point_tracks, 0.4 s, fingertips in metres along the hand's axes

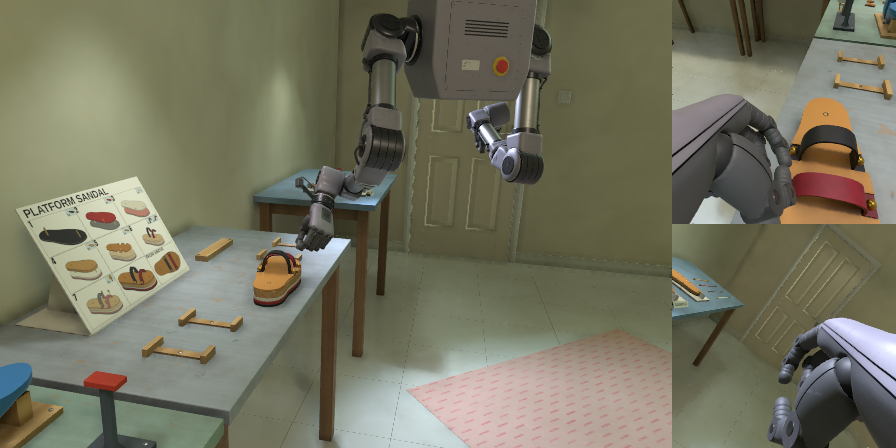R 528 -273 1897, 1 78 63, 11 -63 77, 5, tips 16 32 108, 22 61 109, 5 44 74, -11 40 66, -27 38 59. L -103 70 1399, -56 82 13, -35 -38 86, 0, tips 15 -41 108, 21 -52 110, 5 -43 74, -11 -40 66, -27 -38 59. Base. Camera 526, 3 -97 -26
0: (484.0, 119.5, 1.822)
1: (478.7, 150.7, 1.887)
2: (478.0, 147.2, 1.907)
3 thumb: (0.016, 0.032, 0.108)
4 index: (0.022, 0.061, 0.109)
5 middle: (0.005, 0.044, 0.074)
6 ring: (-0.011, 0.040, 0.066)
7 little: (-0.027, 0.038, 0.059)
10: (321.7, 212.4, 1.383)
11: (296.0, 247.1, 1.407)
12: (298.1, 250.2, 1.390)
13 thumb: (0.015, -0.041, 0.108)
14 index: (0.021, -0.052, 0.110)
15 middle: (0.005, -0.043, 0.074)
16 ring: (-0.011, -0.040, 0.066)
17 little: (-0.027, -0.038, 0.059)
base: (0.000, 0.000, 0.000)

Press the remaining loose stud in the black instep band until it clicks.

0: (484.0, 119.6, 1.822)
1: (478.7, 150.8, 1.887)
2: (478.0, 147.2, 1.907)
4 index: (0.022, 0.060, 0.109)
6 ring: (-0.011, 0.040, 0.065)
7 little: (-0.027, 0.038, 0.058)
10: (315.8, 207.6, 1.398)
11: (291.1, 244.4, 1.400)
12: (295.3, 247.1, 1.386)
13 thumb: (0.016, -0.045, 0.107)
14 index: (0.021, -0.046, 0.107)
15 middle: (0.005, -0.044, 0.070)
16 ring: (-0.011, -0.041, 0.063)
17 little: (-0.027, -0.038, 0.056)
